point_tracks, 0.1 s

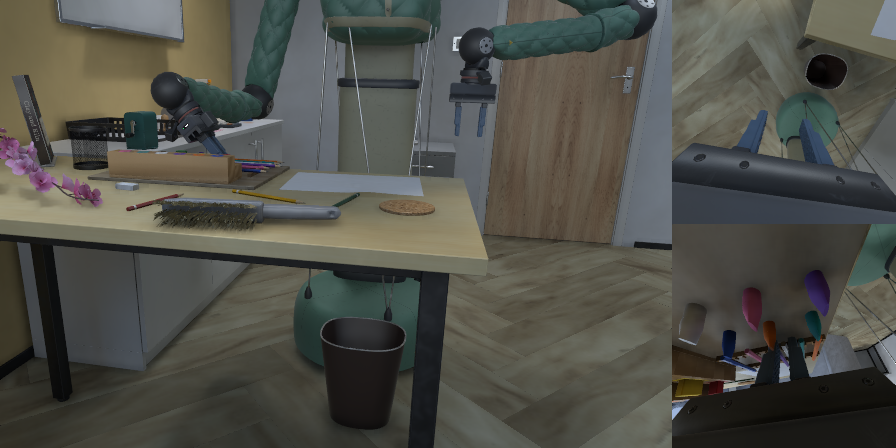R -276 -160 1241, 61 79 10, 18 -27 95, 13. L 343 -239 1300, -3 96 28, -98 -8 16, 46. Base. Camera 958, 2 -96 -27
0: (192.1, 119.0, 1.228)
1: (220.4, 159.3, 1.225)
2: (225.6, 157.4, 1.256)
10: (472.3, 82.4, 1.267)
11: (454.5, 130.1, 1.305)
12: (480.6, 131.2, 1.295)
base: (0.000, 0.000, 0.000)

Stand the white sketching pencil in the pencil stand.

0: (191.9, 118.9, 1.228)
1: (221.2, 158.9, 1.231)
2: (224.4, 157.8, 1.250)
10: (472.3, 82.5, 1.267)
11: (454.5, 130.1, 1.305)
12: (480.6, 131.2, 1.295)
